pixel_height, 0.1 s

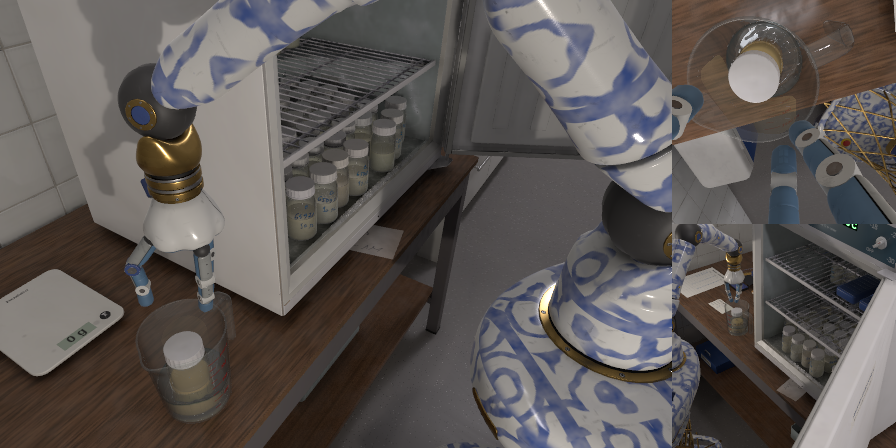R -174 441 459, 1 100 -3, 99 0 17, 45, tips 0 -65 147, 9 8 154, -13 7 155. Camera 576, 1 59 81, 100 -1 0

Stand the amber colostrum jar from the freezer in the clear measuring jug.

R196281148500500499501t500500500i500500500m500501500
